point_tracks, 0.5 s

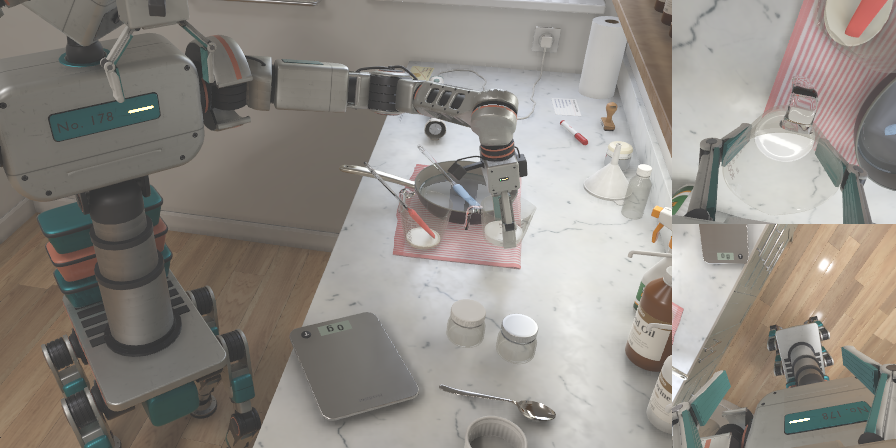R -288 -226 1134, 0 83 56, -85 30 -44, 144. L 351 9 1392, 21 82 54, 2 -56 83, 98. Camera 859, 0 -83 -56
0: (153.8, 18.6, 1.067)
1: (209.8, 79.7, 1.170)
2: (116.7, 99.9, 1.098)
10: (499.4, 178.2, 1.327)
11: (498.6, 211.9, 1.441)
12: (509.4, 243.9, 1.342)

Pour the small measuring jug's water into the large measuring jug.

0: (153.3, 18.4, 1.067)
1: (209.4, 79.5, 1.170)
2: (116.3, 99.8, 1.098)
10: (495.1, 176.6, 1.282)
11: (482.8, 211.3, 1.396)
12: (513.9, 238.8, 1.314)
